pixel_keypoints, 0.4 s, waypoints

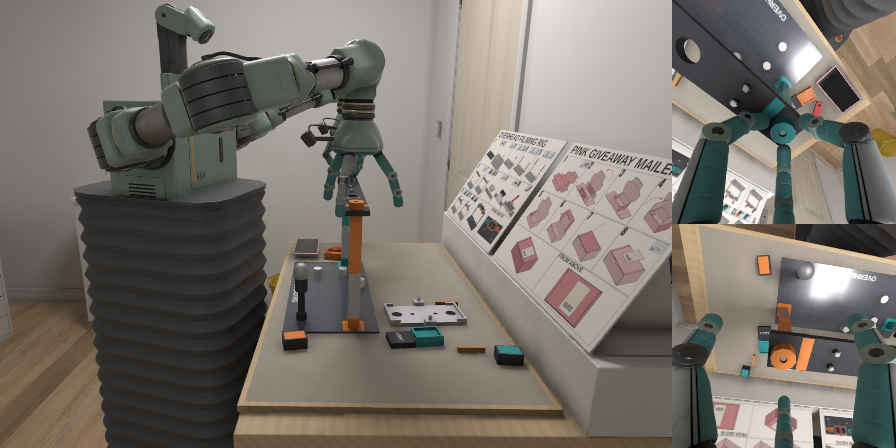R 37 -43 884, -2 97 25, 36 -23 91, 142, tips 0 -82 147, 71 41 146, -71 41 146. L 29 -135 1232, -2 97 25, -97 -8 24, 40, tips 0 28 146, 24 -14 146, -24 -14 146. Base. Camera 455, 1 -97 -25

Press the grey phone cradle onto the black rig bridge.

R521363499t500500500i499500500m501500500 L511348499501417498520419500t500500500i500499500m499500500 B500500500
